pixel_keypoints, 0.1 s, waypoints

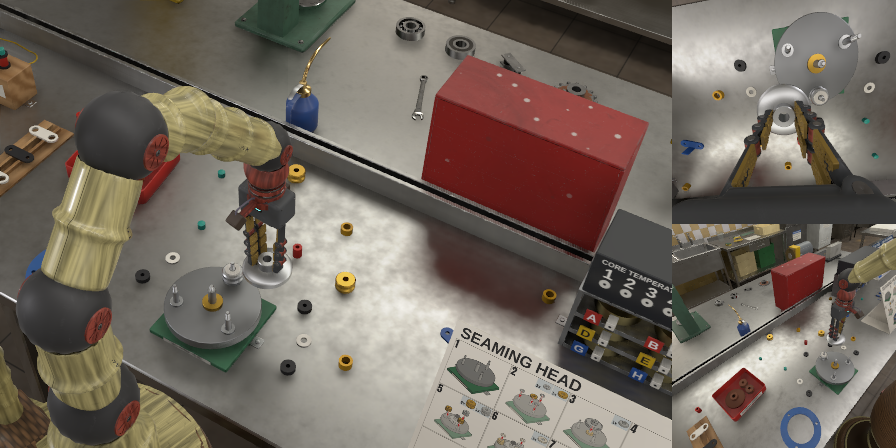R -127 61 1695, -5 67 74, -82 -45 36, 34. Base. Camera 1467, 5 -68 -73

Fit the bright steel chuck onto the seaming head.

R399483494410559495391541493 B501500500
